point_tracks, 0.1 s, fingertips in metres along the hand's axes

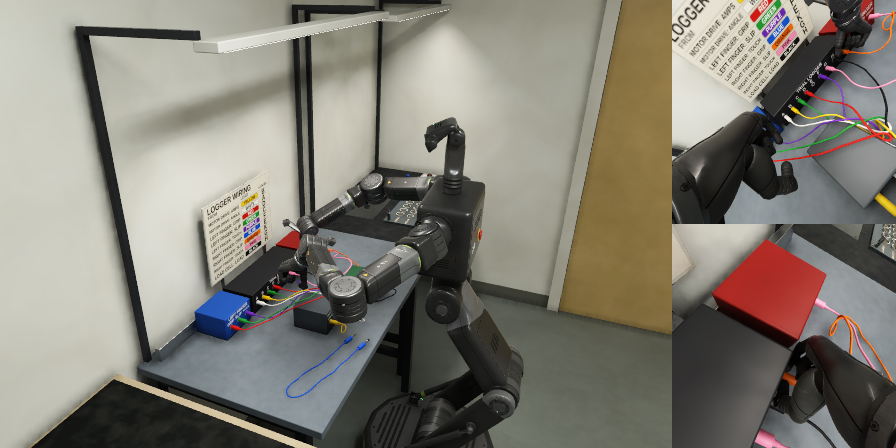R -151 178 2199, -35 92 20, 38 -6 92, 6, tips 16 33 105, 18 61 107, 6 46 62, -10 43 56, -22 42 51. L -136 211 1781, 1 90 43, 73 29 -62, 17, tips 16 -25 106, 17 -69 107, 6 -44 75, -10 -40 66, -22 -39 60. Base. Camera 1947, -1 -90 -43
0: (308.3, 239.5, 2.174)
1: (297.2, 266.1, 2.187)
2: (300.0, 265.3, 2.211)
3 thumb: (0.016, 0.033, 0.105)
4 index: (0.018, 0.061, 0.107)
5 middle: (0.006, 0.046, 0.062)
6 ring: (-0.010, 0.043, 0.056)
7 little: (-0.022, 0.042, 0.051)
10: (293.3, 254.3, 1.730)
11: (298.5, 287.5, 1.770)
12: (291.0, 283.6, 1.792)
13 thumb: (0.016, -0.025, 0.106)
14 index: (0.017, -0.069, 0.107)
15 middle: (0.006, -0.044, 0.075)
16 ring: (-0.010, -0.040, 0.066)
17 little: (-0.022, -0.039, 0.060)
base: (0.000, 0.000, 0.000)

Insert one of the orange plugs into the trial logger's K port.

0: (308.2, 239.5, 2.175)
1: (296.9, 266.2, 2.184)
2: (300.2, 265.2, 2.214)
3 thumb: (0.017, 0.029, 0.106)
4 index: (0.017, 0.066, 0.107)
5 middle: (0.006, 0.045, 0.068)
6 ring: (-0.010, 0.042, 0.059)
7 little: (-0.021, 0.040, 0.055)
10: (293.3, 254.2, 1.730)
11: (298.5, 287.5, 1.770)
12: (291.0, 283.6, 1.792)
13 thumb: (0.017, -0.025, 0.106)
14 index: (0.017, -0.068, 0.107)
15 middle: (0.006, -0.043, 0.074)
17 little: (-0.021, -0.039, 0.060)
